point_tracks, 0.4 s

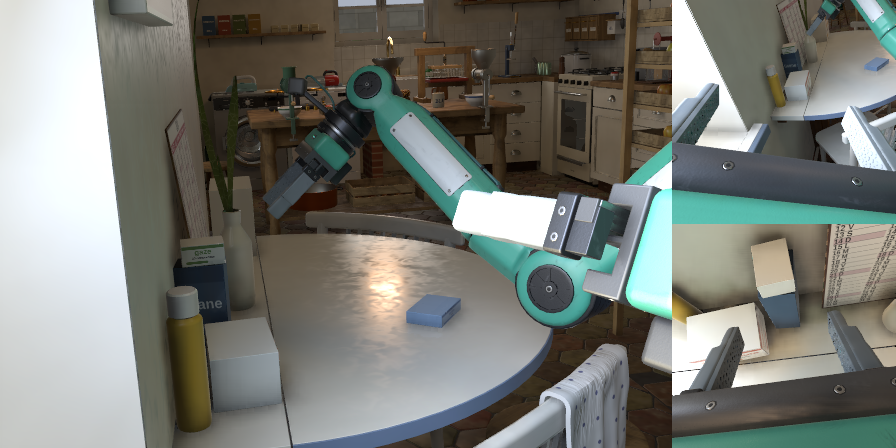R -87 -31 1068, -69 72 5, -17 -22 96, 75. L 121 11 394, -44 -12 89, 85 27 45, 110. Camera 1222, -5 -97 -23
0: (331.6, 140.6, 1.062)
1: (277.2, 208.2, 1.022)
2: (271.3, 195.4, 1.114)
10: (785.7, 289.0, 0.287)
11: (645.1, 273.2, 0.423)
12: (470.0, 209.8, 0.364)

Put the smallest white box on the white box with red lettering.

0: (288.0, 145.9, 1.052)
1: (232.9, 214.7, 1.008)
2: (227.2, 201.3, 1.098)
10: (785.5, 289.7, 0.287)
11: (645.0, 273.5, 0.423)
12: (470.1, 210.0, 0.364)
